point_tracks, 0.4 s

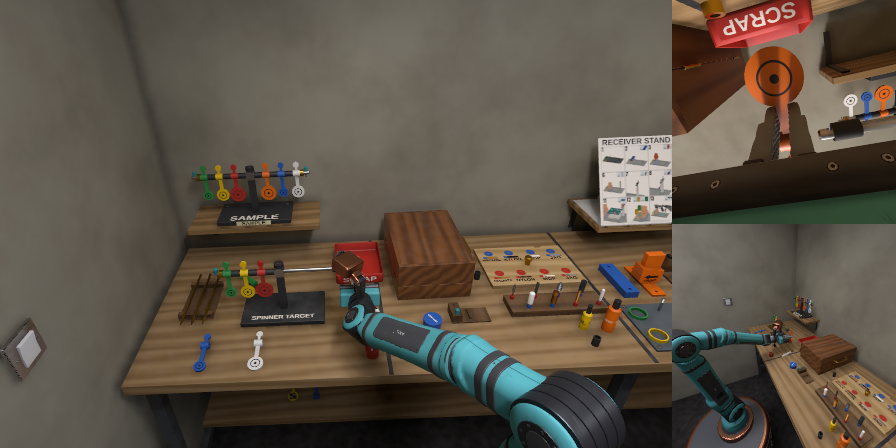R 65 162 1293, -2 -44 90, -100 4 0, 12. Base. Camera 939, -4 -86 -52
0: (359.0, 299.5, 1.186)
1: (361.3, 275.6, 1.293)
2: (351.0, 276.0, 1.293)
base: (0.000, 0.000, 0.000)

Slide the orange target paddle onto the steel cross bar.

0: (354.5, 299.6, 1.185)
1: (355.6, 275.8, 1.293)
2: (349.1, 276.1, 1.293)
